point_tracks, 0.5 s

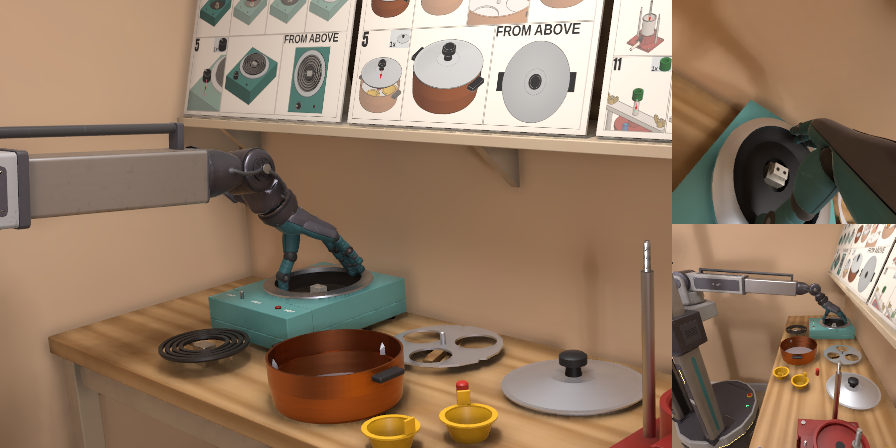R -38 89 1673, 6 96 26, 83 -19 52, 93, tips 14 -8 121, 23 121 110, 4 120 119, -14 123 110, -29 112 91. Base. Camera 520, -8 -97 -22
0: (306.3, 206.6, 1.642)
1: (281.7, 285.5, 1.644)
2: (340.3, 270.3, 1.702)
3: (0.014, -0.008, 0.121)
4: (0.023, 0.121, 0.110)
5: (0.004, 0.120, 0.119)
6: (-0.014, 0.123, 0.110)
7: (-0.029, 0.112, 0.091)
base: (0.000, 0.000, 0.000)

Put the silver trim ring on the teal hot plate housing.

0: (307.7, 205.9, 1.643)
1: (283.1, 284.8, 1.645)
2: (341.6, 269.7, 1.703)
3: (0.015, -0.007, 0.122)
4: (0.021, 0.102, 0.119)
5: (0.004, 0.103, 0.122)
6: (-0.012, 0.105, 0.119)
7: (-0.029, 0.101, 0.099)
